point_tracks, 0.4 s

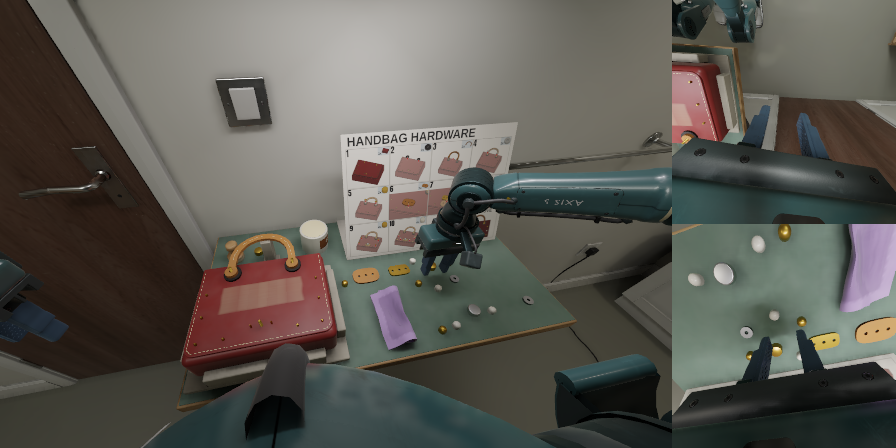R 222 98 527, 0 73 68, -99 12 -12, 34. L -393 138 305, -1 73 69, -100 1 -2, 39. Base. Head -10 43. Camera 482, 0 -73 -68
0: (451.7, 228.5, 0.446)
1: (444.9, 265.0, 0.531)
2: (422.3, 268.4, 0.524)
10: (-78.2, 276.8, 0.223)
11: (9.8, 329.8, 0.304)
12: (55.8, 329.1, 0.305)
base: (0.000, 0.000, 0.000)
head: (-0.176, 0.751)

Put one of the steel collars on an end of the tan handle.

0: (478.7, 234.2, 0.459)
1: (467.7, 268.8, 0.544)
2: (446.2, 272.5, 0.537)
10: (-78.4, 276.8, 0.223)
11: (9.5, 329.8, 0.304)
12: (55.6, 329.1, 0.305)
